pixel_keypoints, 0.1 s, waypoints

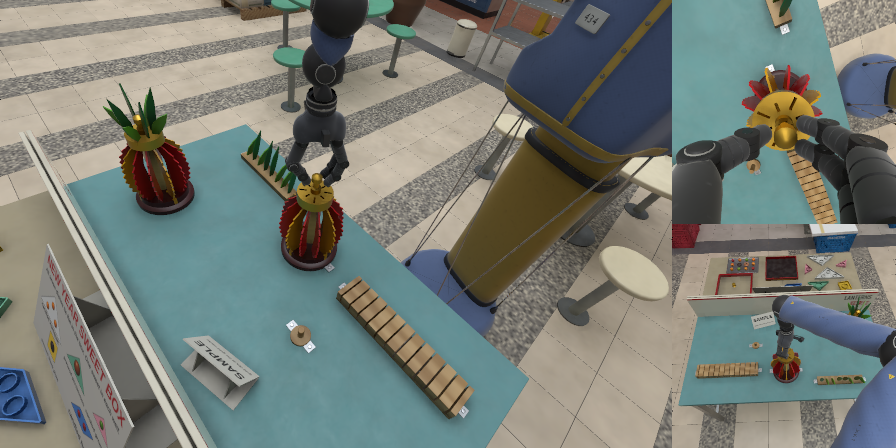R -46 -114 783, -9 64 76, 95 -17 26, 27, tips 0 -26 177, 15 24 178, -15 24 178. Base. Camera 813, 13 -64 -76

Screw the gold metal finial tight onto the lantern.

R483364499472433494487422506t500500500i500499500m500500500 B500500500
